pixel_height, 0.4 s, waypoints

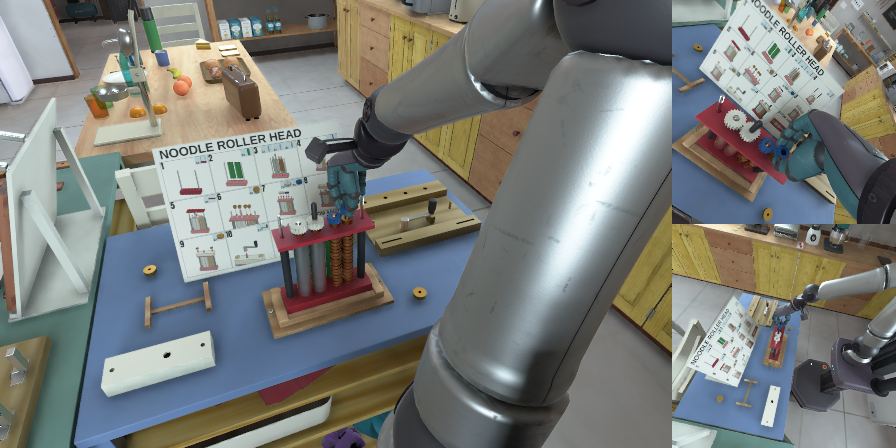R 6 415 586, 1 100 -2, -46 2 89, 16, tips 16 32 124, 21 62 125, 4 63 125, -13 58 122, -27 60 109. Base. Camera 645, -2 61 79, 100 3 0

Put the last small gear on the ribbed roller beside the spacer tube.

R345209223500500500485t500507498i500497499m500496498r500500500l500500500 B500500500
